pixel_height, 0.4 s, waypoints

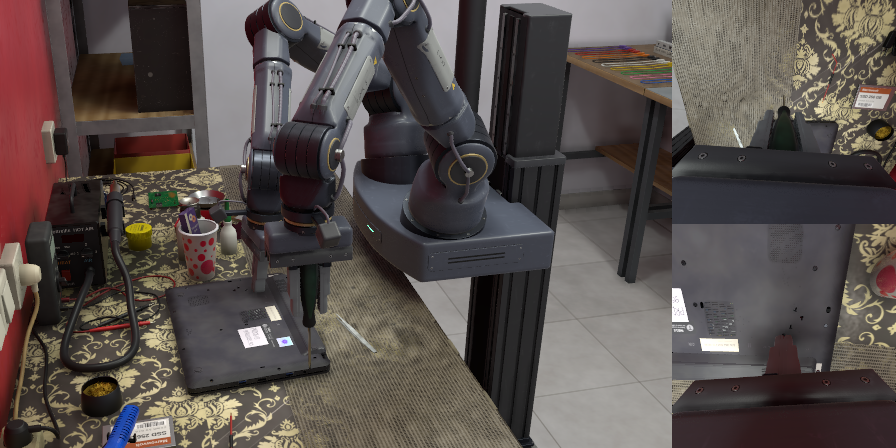R -139 712 1316, -11 99 -5, -41 0 91, 0. L -33 552 964, 0 100 0, -97 0 -24, 26. Base. Camera 747, 0 41 91, 100 -1 0

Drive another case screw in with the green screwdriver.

R257282038500500500501 L308303195500500500474 B500500500
